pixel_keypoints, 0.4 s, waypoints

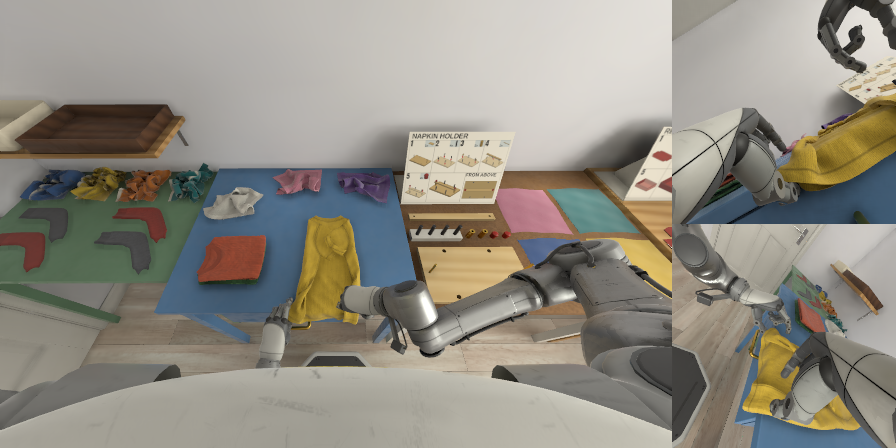R 52 249 645, 2 50 87, -96 -24 16, 22, tips 14 24 134, 17 77 135, 7 47 80, -11 43 71. L -145 275 717, 14 -32 94, 0 95 32, 34, tips 13 -15 134, 16 -83 135, 7 -47 80, -11 -43 72. Base. Head 0 54. Camera 1530, 0 -59 -81

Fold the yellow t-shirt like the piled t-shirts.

R535627480534638490518625491t500498500i500501500m500500499r500500500 L439671496455634495453618499t500497500i500501500m500499500r499500500 B500500500
